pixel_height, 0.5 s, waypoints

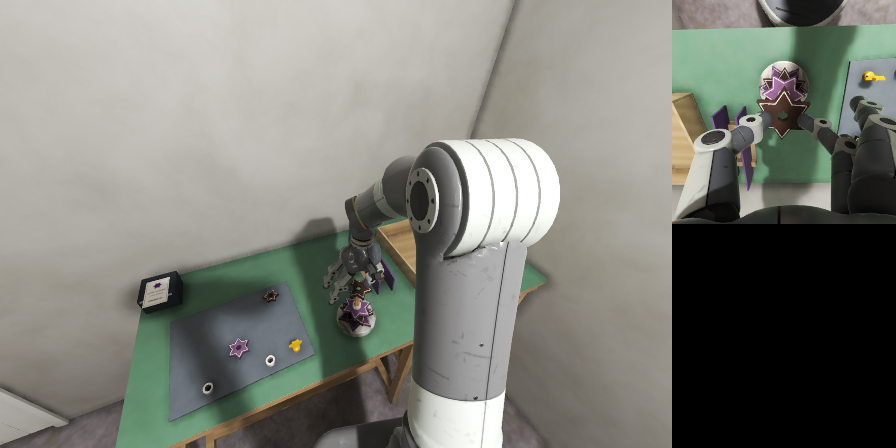R 69 655 514, 0 100 0, -95 0 -31, 35, tips 0 -29 176, 30 94 176, 0 29 179, -30 94 176. Base. Camera 854, 0 63 78, 100 0 0

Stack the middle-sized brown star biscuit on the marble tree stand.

R357287175500500500485t500514496i500500500m500476492r500500500 B500500500
